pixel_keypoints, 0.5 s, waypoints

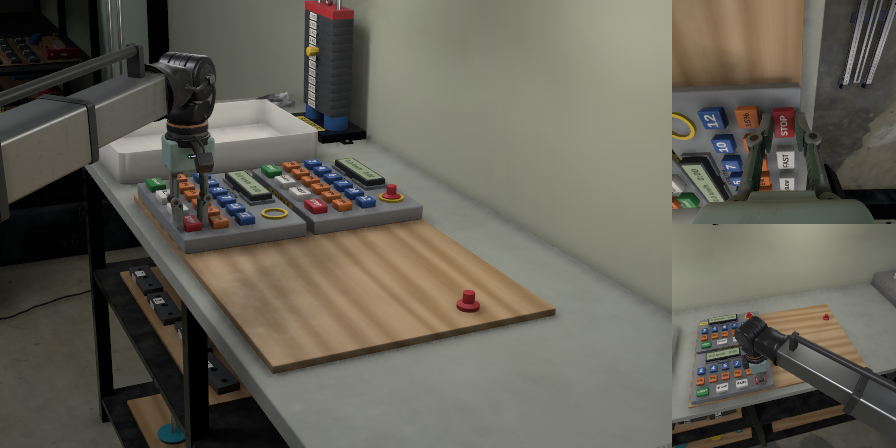R -232 -11 1556, -2 93 36, -90 13 -41, 26. Base. Camera 618, 3 -93 -36

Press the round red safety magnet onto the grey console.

R352374498372479500336486496 B500500500
